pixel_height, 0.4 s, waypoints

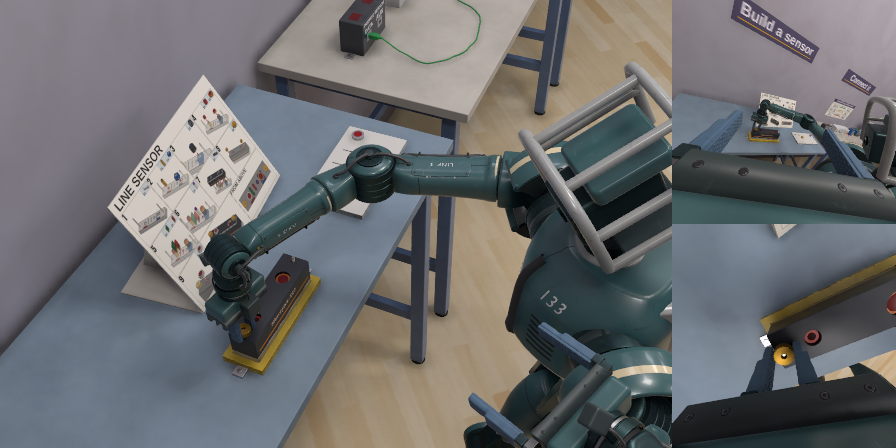R -245 1298 978, 0 100 1, 61 -1 79, 26. L 159 856 575, -65 7 76, 73 -20 65, 110. Base. Camera 1388, -4 72 69, 100 6 0

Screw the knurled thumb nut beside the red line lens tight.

R242328090501533500474 L514368531 B500500500
